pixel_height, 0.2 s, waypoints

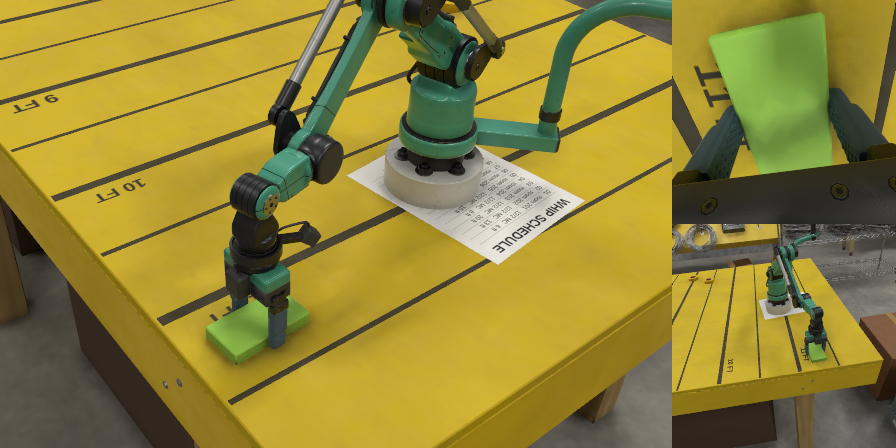R -64 680 693, 0 100 0, 67 0 -74, 59. Camera 696, 2 61 79, 100 -4 0

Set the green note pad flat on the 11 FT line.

R257312026500499500490
